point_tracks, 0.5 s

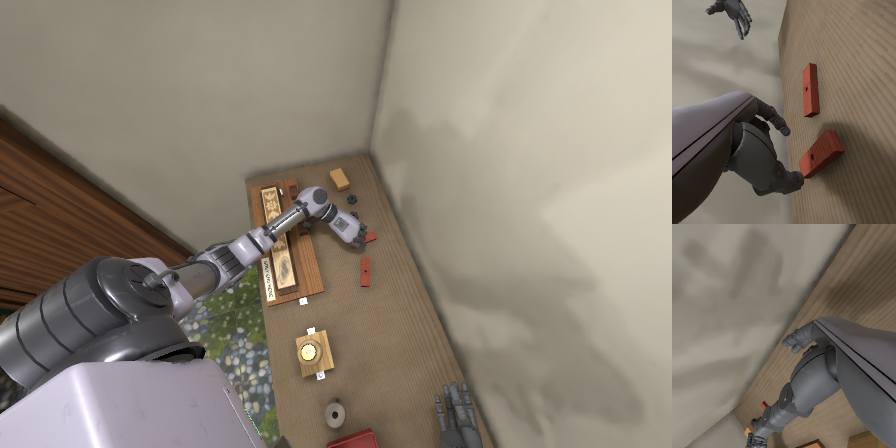R 260 355 548, -5 -85 53, 47 44 76, 96, tips 15 -12 123, 26 105 124, 5 106 125, -16 106 122, -40 102 103. L 83 40 887, 61 15 78, -50 -69 52, 33, tips 15 -13 124, 23 -79 126, 5 -43 74, -11 -40 66, -27 -37 60. Base. Head 50 63. Camera 1651, 0 -45 -89
0: (475.4, 464.1, 0.485)
1: (453.1, 390.3, 0.504)
2: (459.0, 387.5, 0.592)
3: (0.015, -0.012, 0.123)
4: (0.026, 0.105, 0.124)
5: (0.005, 0.106, 0.125)
6: (-0.016, 0.106, 0.122)
7: (-0.040, 0.102, 0.103)
10: (338.1, 230.1, 0.793)
11: (354.7, 229.1, 0.901)
12: (363.1, 240.0, 0.873)
13: (0.015, -0.013, 0.124)
14: (0.023, -0.079, 0.126)
15: (0.005, -0.043, 0.074)
16: (-0.011, -0.040, 0.066)
17: (-0.027, -0.037, 0.060)
base: (0.000, 0.000, 0.000)
head: (0.872, 1.100)

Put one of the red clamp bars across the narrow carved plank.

0: (475.5, 464.0, 0.485)
1: (453.2, 390.2, 0.504)
2: (459.1, 387.5, 0.592)
10: (341.8, 233.9, 0.832)
11: (357.5, 233.5, 0.938)
12: (364.8, 242.9, 0.913)
13: (0.015, -0.018, 0.124)
14: (0.023, -0.074, 0.126)
15: (0.005, -0.043, 0.075)
16: (-0.011, -0.039, 0.066)
